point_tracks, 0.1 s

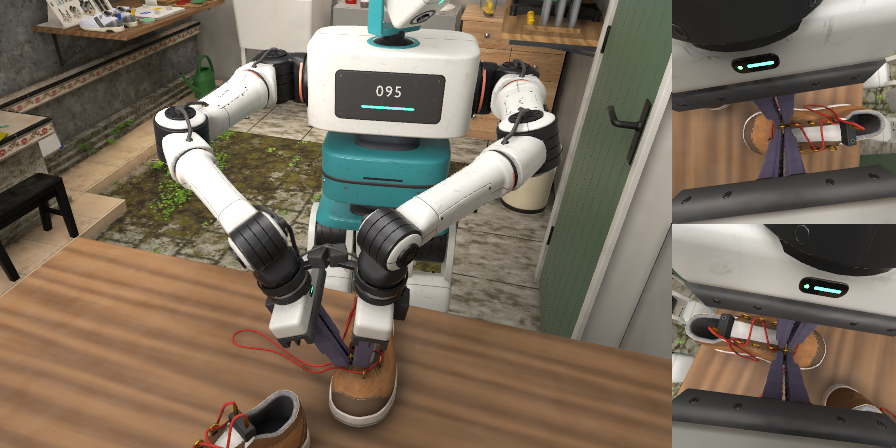R 6 205 826, 41 71 58, -12 67 -73, 5. L 40 204 818, -9 72 69, 13 -68 72, 4. Base. Camera 695, 1 -84 -54
0: (305.1, 306.9, 0.757)
1: (339.9, 347.4, 0.835)
2: (338.0, 360.9, 0.817)
10: (371.9, 307.3, 0.736)
11: (361.8, 347.8, 0.827)
12: (360.4, 361.1, 0.810)
base: (0.000, 0.000, 0.000)

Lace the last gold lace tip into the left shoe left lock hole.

0: (305.1, 307.2, 0.757)
1: (340.0, 346.3, 0.838)
2: (337.8, 362.6, 0.816)
10: (371.9, 307.0, 0.735)
11: (361.6, 348.6, 0.826)
12: (360.4, 359.9, 0.811)
